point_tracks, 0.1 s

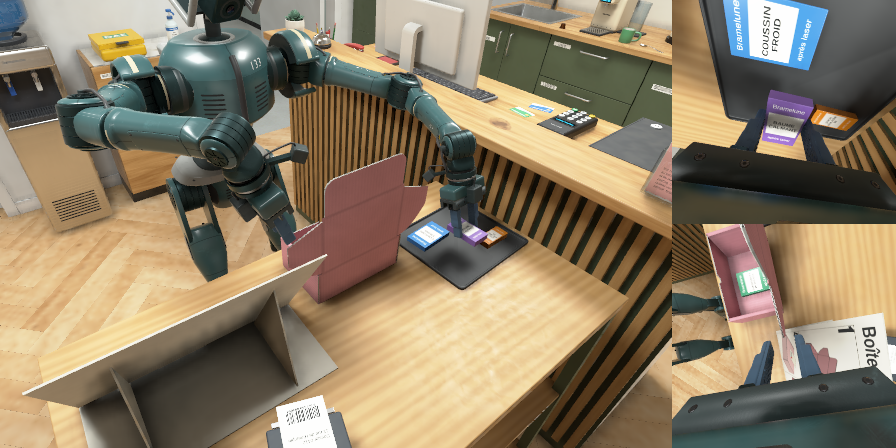R -94 12 750, 27 61 74, 59 51 -63, 31. L 318 10 1048, 19 90 38, 78 -38 50, 48. Base. Camera 728, 2 -78 -62
0: (253.1, 183.0, 0.660)
1: (274.1, 222.2, 0.766)
2: (288.7, 237.2, 0.734)
10: (460.9, 180.8, 1.002)
11: (473.4, 221.6, 1.065)
12: (455.8, 232.3, 1.031)
base: (0.000, 0.000, 0.000)

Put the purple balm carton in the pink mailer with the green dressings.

0: (253.3, 182.8, 0.660)
1: (274.2, 222.1, 0.766)
2: (288.9, 237.1, 0.734)
10: (446.7, 164.4, 1.016)
11: (458.9, 206.2, 1.077)
12: (442.6, 215.1, 1.047)
